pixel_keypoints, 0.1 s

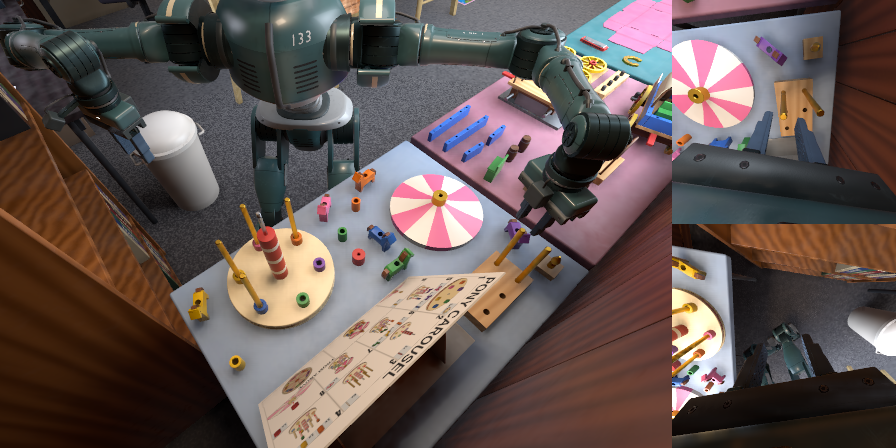R -420 -153 724, 3 56 83, -87 -39 30, 49. L 370 -6 649, 4 56 83, 35 77 -53, 32. Base. Camera 750, -3 -56 -83

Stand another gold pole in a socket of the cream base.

R269319500 L721435509 B500500500
